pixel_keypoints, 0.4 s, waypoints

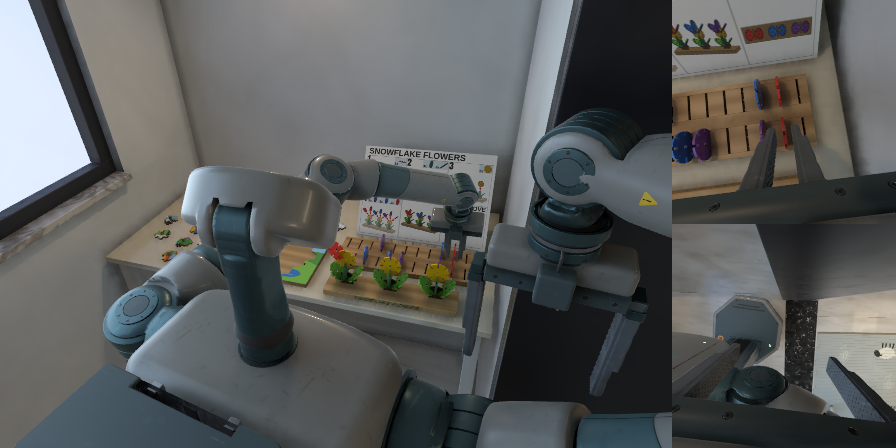R 228 160 514, 5 84 54, 89 20 -40, 128. L 334 82 1236, 16 61 78, 95 12 -29, 22. Base. Camera 845, -5 -84 -54

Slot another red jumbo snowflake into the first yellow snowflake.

R714584500628673500763734500 L617525522622562521607559521 B500500500
